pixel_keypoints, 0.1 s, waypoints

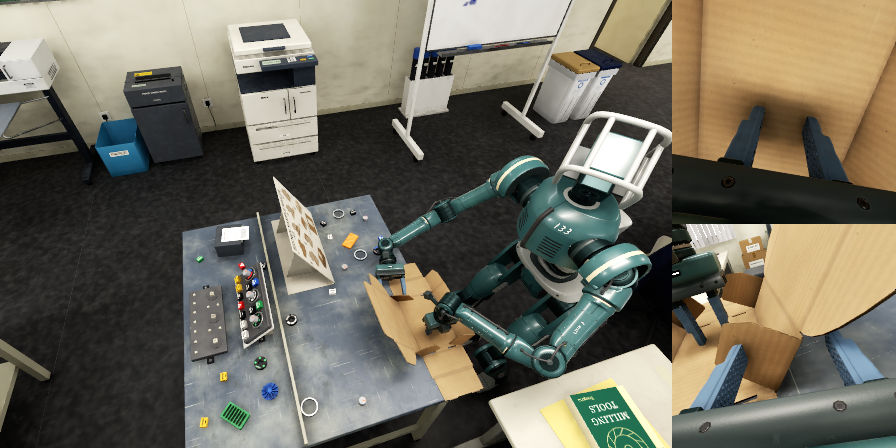R 219 270 1379, 7 84 -54, -100 5 -6, 76. L 360 389 1326, -3 62 78, 96 -20 19, 39. Base. Camera 2009, 1 -68 -73

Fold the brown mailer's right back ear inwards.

R551564496564605497557607498 L604638507604654508587662507 B500501500
